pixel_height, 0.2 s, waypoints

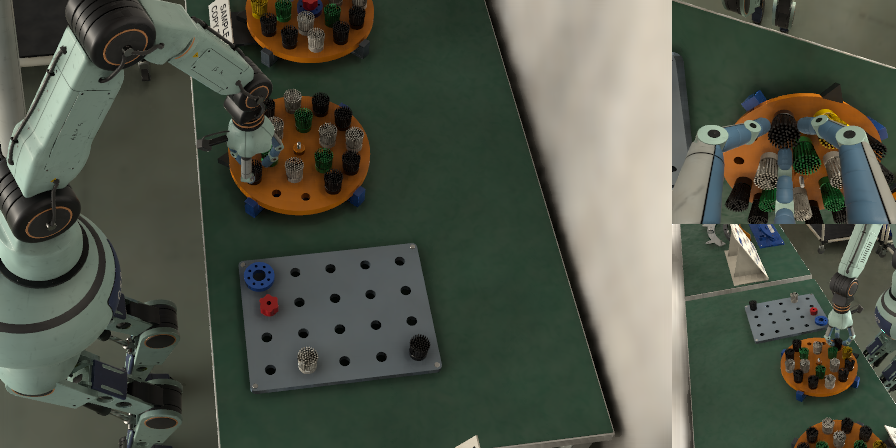R -124 1560 1110, 1 100 1, 14 -1 99, 37, tips 0 -26 145, 23 13 146, -23 14 146. Base. Camera 1649, 2 85 53, 100 -3 0

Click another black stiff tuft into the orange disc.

R255160120500499500514t500494501i507504501m493502501 B500500500
